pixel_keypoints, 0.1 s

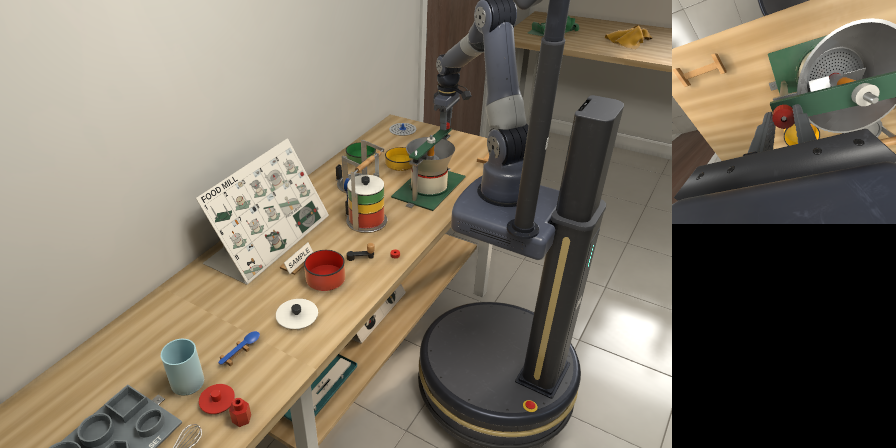R 392 -356 2120, 6 81 59, -55 51 -66, 28. Base. Camera 1182, -5 -81 -59

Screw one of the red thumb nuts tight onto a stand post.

R610304500610349495606352506 B500500500
